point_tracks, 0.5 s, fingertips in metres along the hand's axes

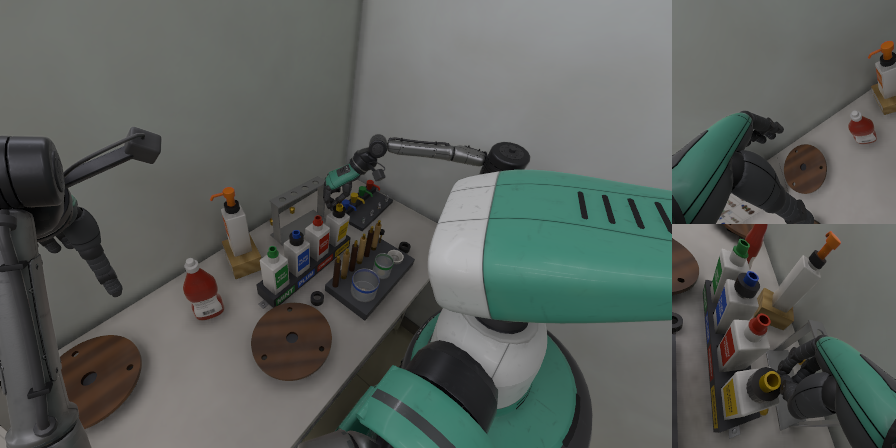R 1 -57 955, -7 72 69, -99 6 -16, 0, tips 16 57 114, 23 61 124, 4 44 117, -9 40 59, -21 40 53. L -311 47 398, -6 72 69, 74 50 -45, 96, tips 15 12 123, 21 -106 124, 4 -106 125, -13 -107 122, -28 -104 102. Base. Camera 800, 7 -72 -69
0: (338.3, 172.0, 0.872)
1: (338.6, 204.3, 0.956)
2: (332.2, 204.6, 0.953)
3 thumb: (0.016, 0.057, 0.114)
4 index: (0.023, 0.061, 0.124)
5 middle: (0.004, 0.044, 0.117)
6 ring: (-0.009, 0.040, 0.059)
7 little: (-0.021, 0.040, 0.053)
10: (36.3, 184.1, 0.315)
11: (111.9, 285.7, 0.372)
12: (76.7, 236.1, 0.424)
13 thumb: (0.015, 0.012, 0.123)
14 index: (0.021, -0.106, 0.124)
15 middle: (0.004, -0.106, 0.125)
16 ring: (-0.013, -0.107, 0.122)
17 little: (-0.028, -0.104, 0.102)
base: (0.000, 0.000, 0.000)

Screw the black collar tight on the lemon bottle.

0: (339.3, 172.6, 0.870)
1: (339.6, 205.0, 0.954)
2: (333.2, 205.3, 0.951)
3 thumb: (0.020, 0.074, 0.105)
4 index: (0.020, 0.039, 0.115)
5 middle: (0.005, 0.037, 0.115)
6 ring: (-0.010, 0.042, 0.056)
7 little: (-0.021, 0.041, 0.051)
10: (36.5, 184.3, 0.314)
11: (112.3, 286.2, 0.371)
12: (76.9, 236.3, 0.423)
